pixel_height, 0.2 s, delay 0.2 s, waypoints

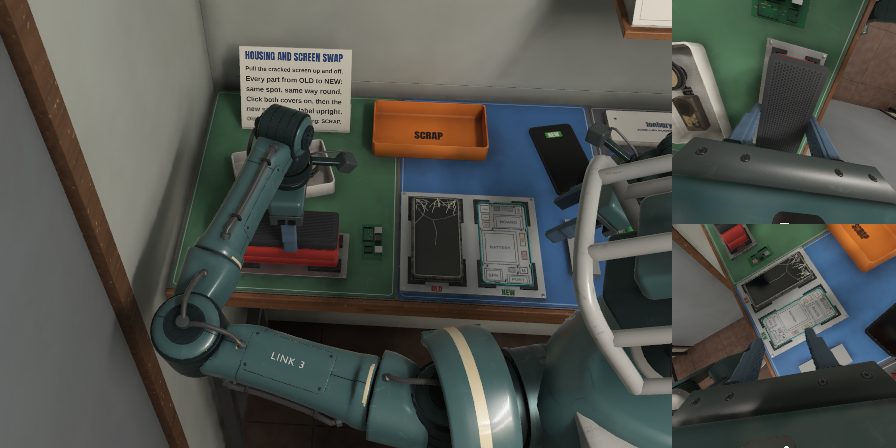R 325 874 724, -55 81 21, 36 1 93, 57. L -70 938 759, 0 100 1, -6 1 -100, 59. Base. Camera 1010, 0 77 63, 100 0 0

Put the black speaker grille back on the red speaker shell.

R560217136 L292229066500501500490
